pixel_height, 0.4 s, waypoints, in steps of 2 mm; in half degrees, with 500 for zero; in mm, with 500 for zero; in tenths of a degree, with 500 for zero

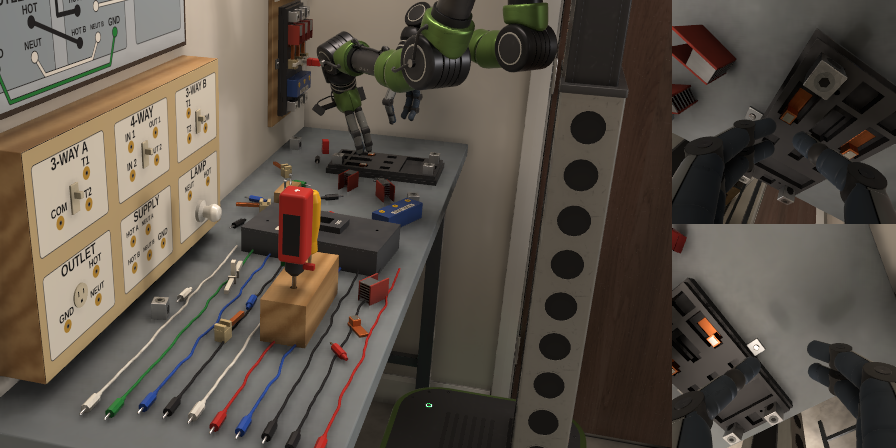R 180 539 2055, 0 100 0, 67 0 74, 43, tips 0 -31 145, 12 30 147, -12 29 147. L 81 575 1900, 33 93 -14, -17 20 97, 15, tips 0 17 146, 12 -16 147, -12 -16 147. Base. Camera 1492, 1 38 93, 100 -4 0

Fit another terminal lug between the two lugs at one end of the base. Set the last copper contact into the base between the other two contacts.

R393114479506462507501t500500500i500500500m500500500 L360141472501485499522t500511500i500489500m500489500 B500500500
